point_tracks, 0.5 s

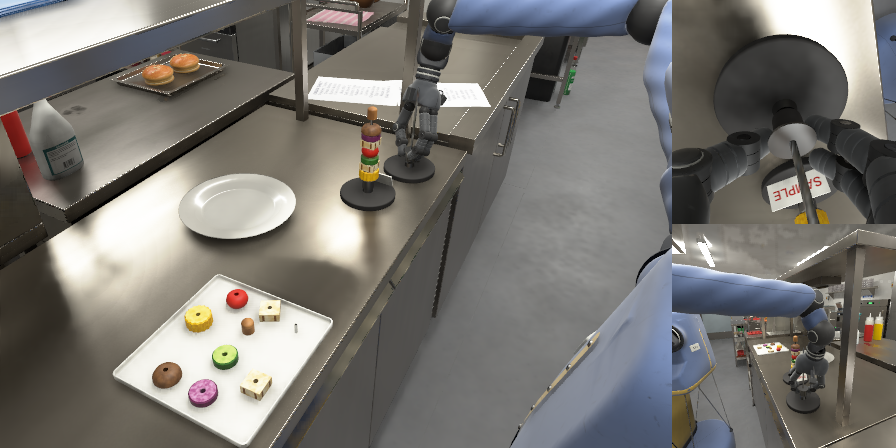R 187 -193 1316, -23 94 27, 54 35 -77, 27, tips 0 -19 178, 15 27 181, -15 34 178. Base. Camera 1552, 1 -81 -59
0: (419.3, 102.5, 1.283)
1: (401.2, 146.6, 1.333)
2: (412.8, 150.8, 1.298)
3: (0.000, -0.019, 0.178)
4: (0.015, 0.027, 0.181)
5: (-0.015, 0.034, 0.178)
base: (0.000, 0.000, 0.000)

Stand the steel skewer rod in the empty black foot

0: (423.6, 105.0, 1.280)
1: (404.7, 148.0, 1.332)
2: (409.6, 151.4, 1.306)
3: (0.000, -0.012, 0.177)
4: (0.015, 0.022, 0.180)
